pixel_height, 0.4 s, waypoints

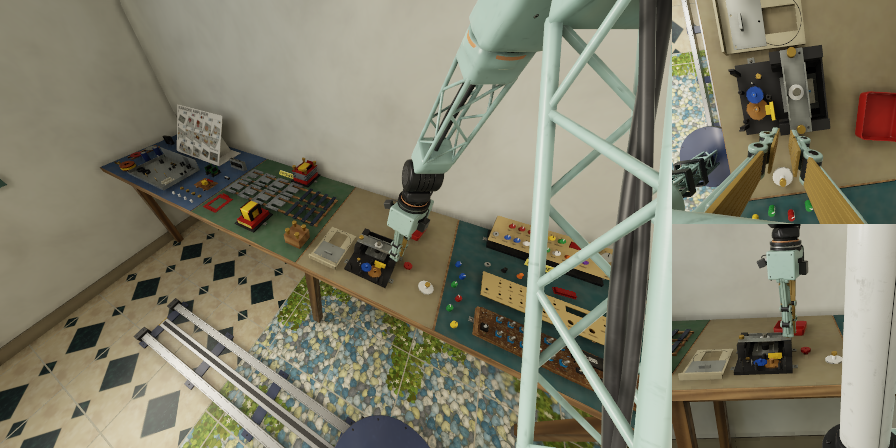R 229 674 503, 1 100 0, 70 -1 71, 21. Camera 782, 0 72 69, 100 0 0

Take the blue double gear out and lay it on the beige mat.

R371255096499471501500
